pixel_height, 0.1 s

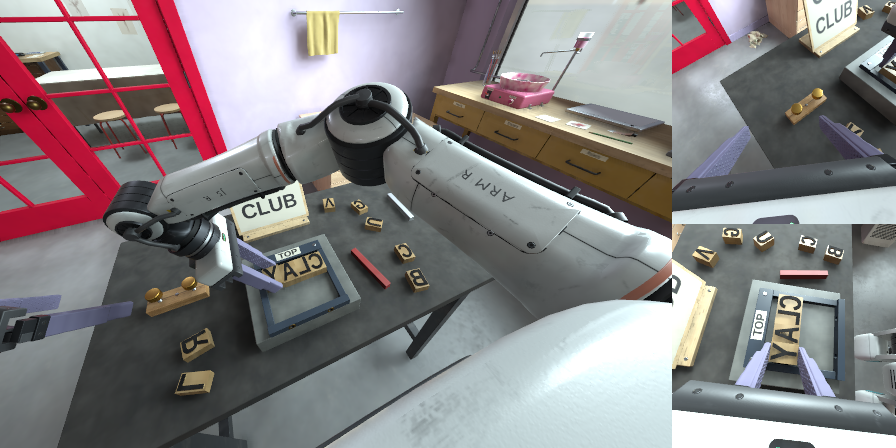R -140 419 270, 43 88 19, 41 0 -91, 49. L -435 374 179, 5 82 57, 100 0 -9, 128. Base. Camera 496, 0 70 72, 100 0 0

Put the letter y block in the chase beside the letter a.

R271275074500500500490 L085305122 B500500500
